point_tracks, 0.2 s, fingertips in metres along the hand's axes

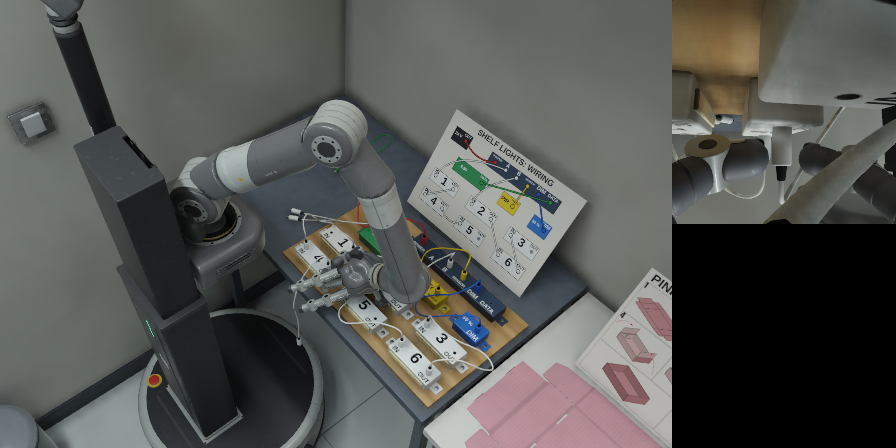R -19 109 1619, -65 -6 76, -65 56 -51, 19, tips 0 -22 158, 30 124 157, 0 20 160, -30 125 157. Base. Camera 2187, 0 -64 -76
0: (359.9, 271.8, 1.528)
1: (332.7, 261.6, 1.629)
2: (322.6, 270.9, 1.609)
3 thumb: (0.000, -0.022, 0.158)
4 index: (0.030, 0.124, 0.157)
5 middle: (0.000, 0.020, 0.160)
6 ring: (-0.030, 0.125, 0.157)
base: (0.000, 0.000, 0.000)

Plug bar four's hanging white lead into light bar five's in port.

0: (362.8, 269.6, 1.509)
1: (335.6, 258.3, 1.610)
2: (324.3, 268.5, 1.589)
3 thumb: (0.000, -0.024, 0.158)
5 middle: (0.000, 0.022, 0.160)
